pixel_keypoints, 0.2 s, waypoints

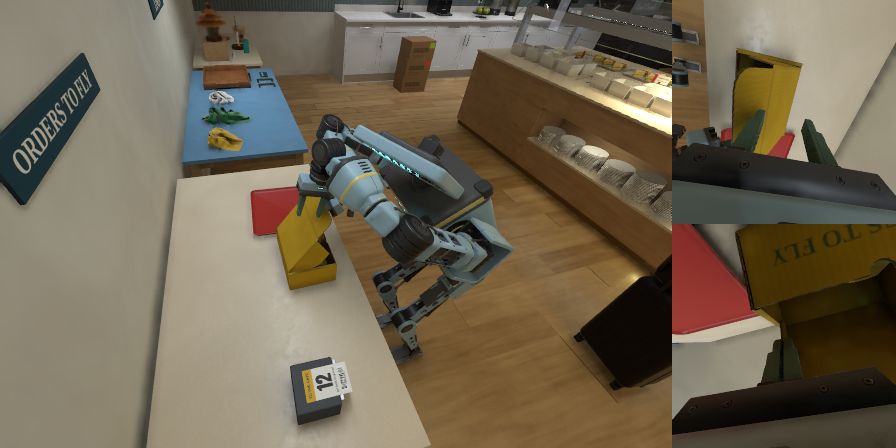R -99 -36 1155, -87 48 11, 27 64 -72, 2. L -82 -37 948, -30 75 58, -91 -4 -42, 52. Base. Camera 893, 5 -73 -68

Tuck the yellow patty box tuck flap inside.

R501461500472483497472486504 L487432522464478518485481519 B500500500
